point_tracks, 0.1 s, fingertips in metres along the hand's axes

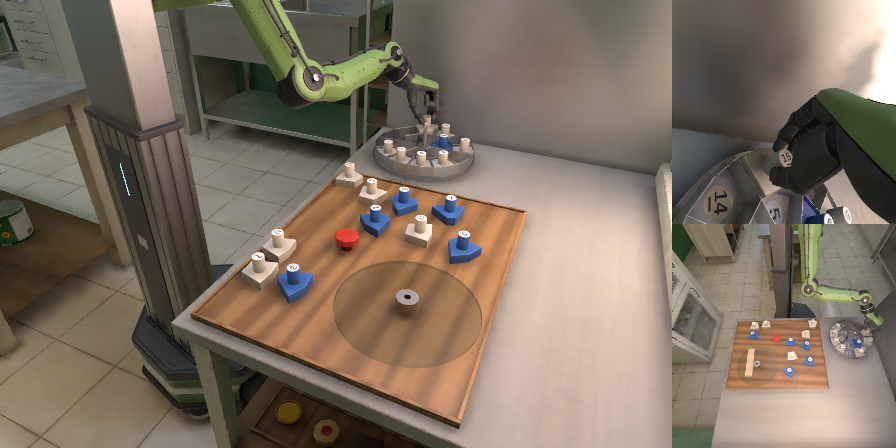R 253 -298 1327, 24 86 45, 85 -41 33, 16, tips 14 31 124, 23 62 125, 6 63 125, -10 43 55. Base. Camera 568, -1 -83 -56
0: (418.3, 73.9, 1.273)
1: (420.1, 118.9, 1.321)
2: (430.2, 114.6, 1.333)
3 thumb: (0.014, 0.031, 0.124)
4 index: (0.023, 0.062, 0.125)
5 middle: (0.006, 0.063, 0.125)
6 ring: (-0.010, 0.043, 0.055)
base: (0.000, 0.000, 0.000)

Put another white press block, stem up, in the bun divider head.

0: (418.2, 78.4, 1.280)
1: (421.7, 122.2, 1.330)
2: (427.7, 119.7, 1.337)
3 thumb: (0.015, 0.041, 0.121)
4 index: (0.023, 0.057, 0.123)
5 middle: (0.006, 0.056, 0.123)
6 ring: (-0.010, 0.043, 0.056)
